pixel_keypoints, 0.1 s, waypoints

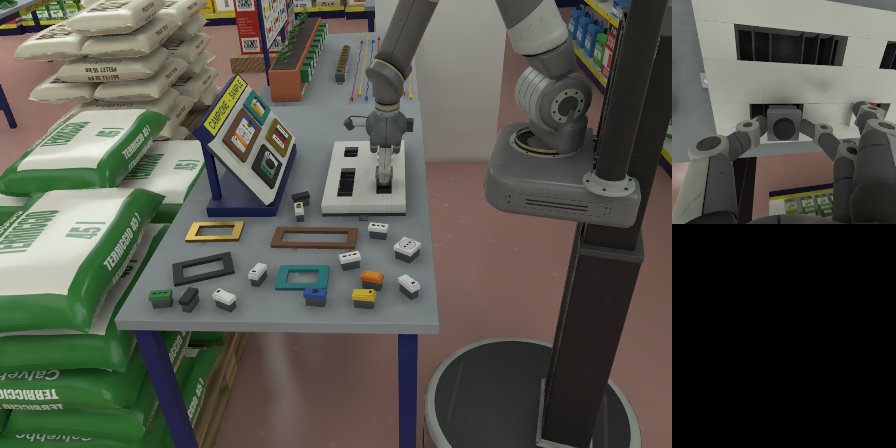R 125 -141 1467, 2 73 68, 8 -68 73, 38, tips 0 -32 176, 30 98 175, 0 29 177, -30 98 175. Base. Camera 773, -7 -83 -55

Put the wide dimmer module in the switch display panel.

R549362500547428504547412497t500515496i500500500m500478493r500500500 B500500500
